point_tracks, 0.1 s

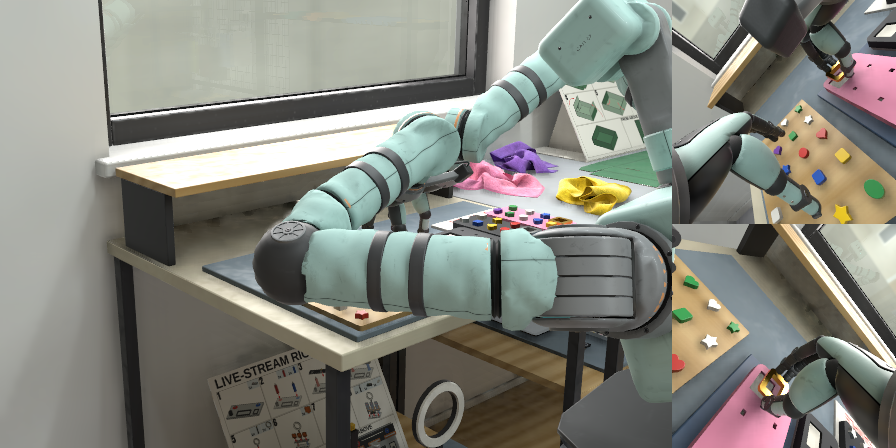R 119 16 1432, -1 96 30, -66 -23 71, 30, tips 13 16 105, 18 58 106, 3 58 106. L 65 40 1286, 0 96 28, 65 21 -73, 81, tips 13 10 103, 18 -86 105, 4 -89 105. Base. Camera 479, 0 -96 -28
0: (410.8, 160.7, 1.396)
1: (419.6, 236.5, 1.414)
2: (397.5, 229.4, 1.450)
3: (0.013, 0.016, 0.105)
4: (0.018, 0.058, 0.106)
5: (0.003, 0.058, 0.106)
10: (380.4, 169.7, 1.252)
11: (404.1, 258.5, 1.250)
12: (356.4, 242.4, 1.323)
13: (0.013, 0.010, 0.103)
14: (0.018, -0.086, 0.105)
15: (0.004, -0.089, 0.105)
base: (0.000, 0.000, 0.000)

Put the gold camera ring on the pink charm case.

0: (409.2, 164.9, 1.393)
1: (414.8, 239.8, 1.416)
2: (399.3, 234.6, 1.441)
3: (0.014, 0.025, 0.104)
4: (0.017, 0.052, 0.105)
5: (0.003, 0.053, 0.105)
10: (380.6, 169.7, 1.253)
11: (404.2, 258.5, 1.250)
12: (356.6, 242.3, 1.323)
14: (0.018, -0.089, 0.104)
15: (0.004, -0.090, 0.105)
